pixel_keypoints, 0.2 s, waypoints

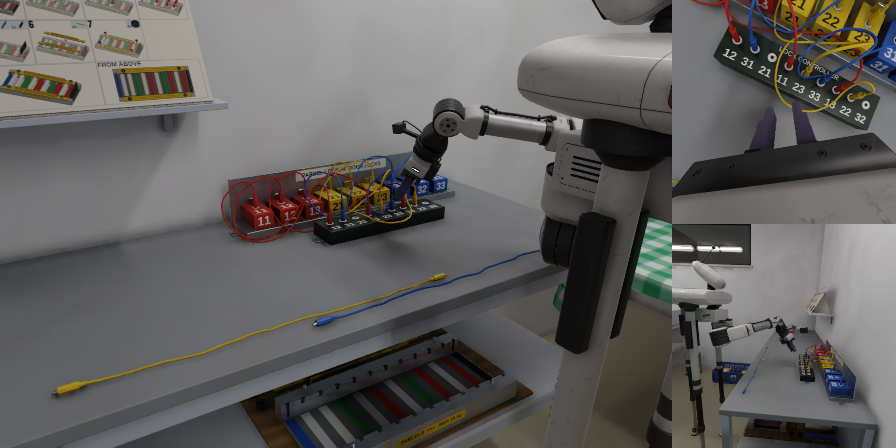R 156 -77 1275, -37 67 65, 38 -53 76, 24. Base. Camera 511, 0 -93 -36

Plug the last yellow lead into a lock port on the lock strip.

R584394482565462482568447483
